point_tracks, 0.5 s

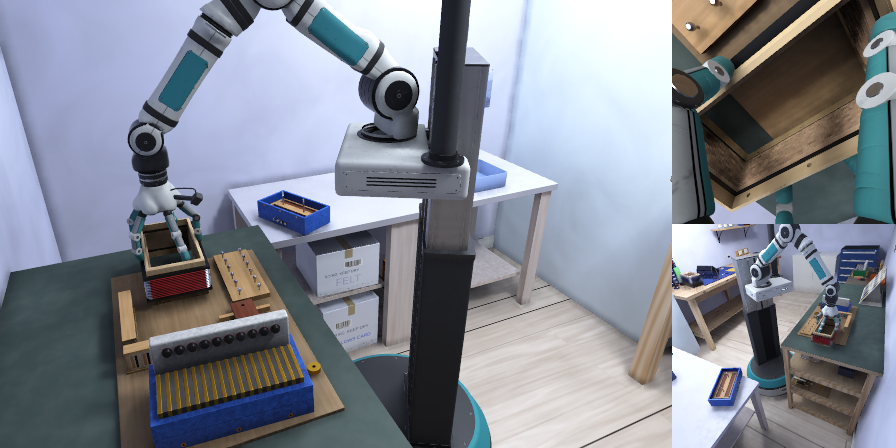R -399 42 1178, 1 90 44, -92 18 -35, 128, tips 0 -76 147, 101 -34 139, 40 57 147, -41 57 147, -102 -34 139. Base. Camera 1510, -1 -90 -44
0: (155.6, 193.4, 1.125)
1: (196.3, 234.9, 1.203)
2: (130.5, 247.2, 1.152)
3: (0.000, -0.076, 0.147)
4: (0.101, -0.034, 0.139)
5: (0.040, 0.057, 0.147)
6: (-0.041, 0.057, 0.147)
7: (-0.102, -0.034, 0.139)
base: (0.000, 0.000, 0.000)

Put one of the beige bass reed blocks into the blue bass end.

0: (156.2, 195.0, 1.126)
1: (193.6, 236.9, 1.202)
2: (134.6, 248.0, 1.156)
3: (0.000, -0.050, 0.147)
4: (0.100, -0.033, 0.140)
5: (0.040, 0.037, 0.146)
6: (-0.040, 0.034, 0.146)
7: (-0.101, -0.032, 0.140)
